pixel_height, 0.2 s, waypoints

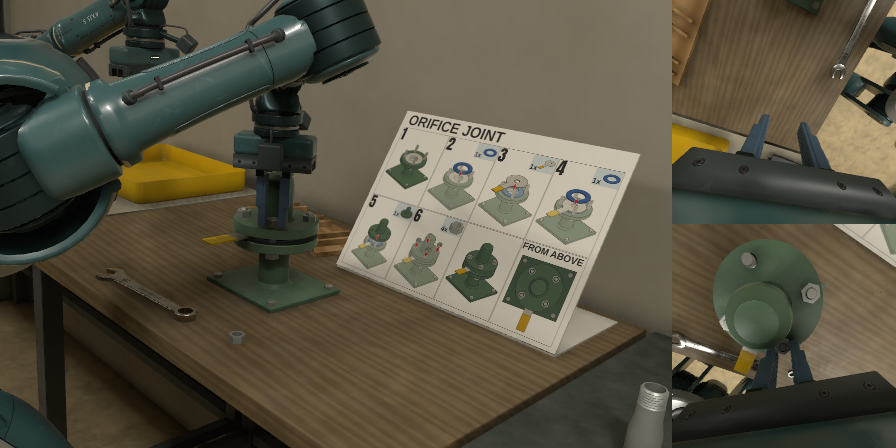R -70 282 988, 1 100 -1, 99 -1 -13, 18. L -309 190 1204, 0 100 0, -61 0 -79, 40. Base. Camera 412, 2 28 96, 100 -8 0

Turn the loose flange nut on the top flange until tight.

R270216131501559499497 L145120222500500500501 B500500500
